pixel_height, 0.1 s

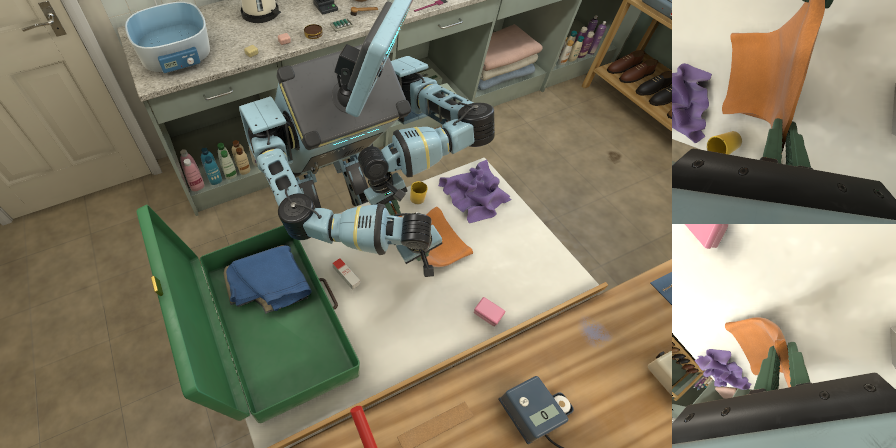R 209 1111 684, 20 94 26, -88 30 -38, 13. L 147 1112 835, 35 93 -11, -88 28 -39, 7. Base. Camera 1240, -2 81 58, 100 3 0

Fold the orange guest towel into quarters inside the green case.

R421253136500503499493 L396210135501502499499 B500500500
